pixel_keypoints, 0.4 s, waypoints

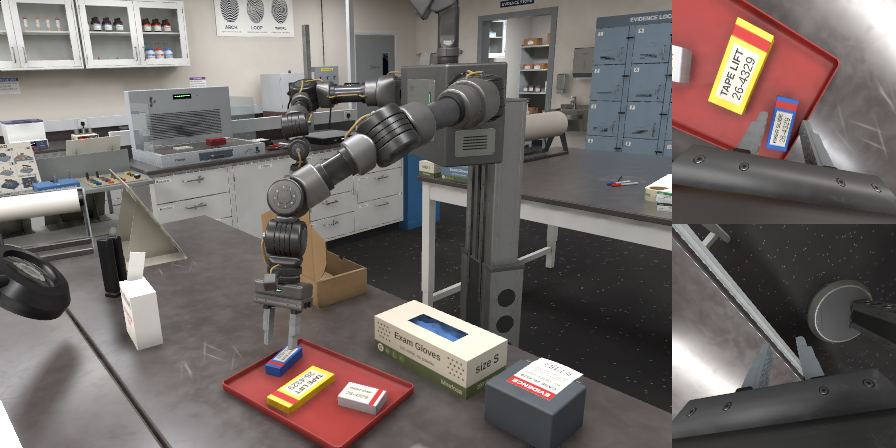R -113 -49 1804, 4 96 28, 97 -11 24, 34. L -112 235 1063, -6 100 6, -90 -9 43, 45. Base. Camera 582, -4 -96 -28

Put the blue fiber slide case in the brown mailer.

R464426500 L448615510430697509458706509 B500500500
